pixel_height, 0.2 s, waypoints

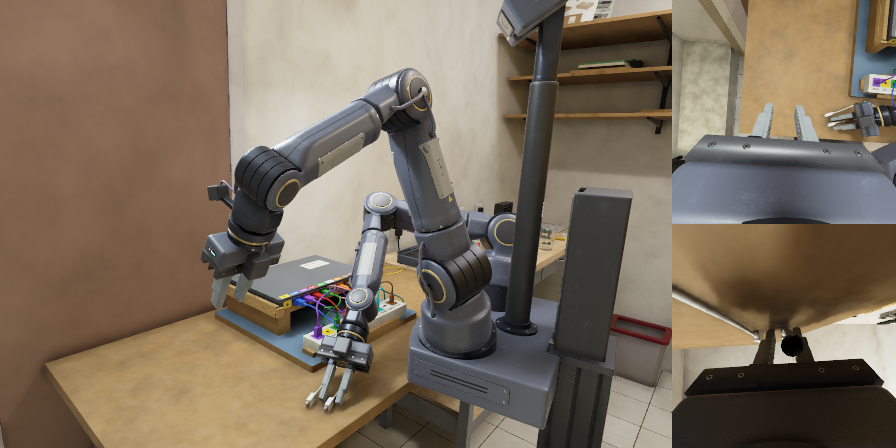R 3 527 779, -30 59 -75, 93 0 -38, 25. L -165 258 644, -34 88 32, 68 0 73, 31. Base. Camera 543, 0 21 98, 100 -2 0

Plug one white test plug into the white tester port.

R331395016500500500475 L228295284 B500500500
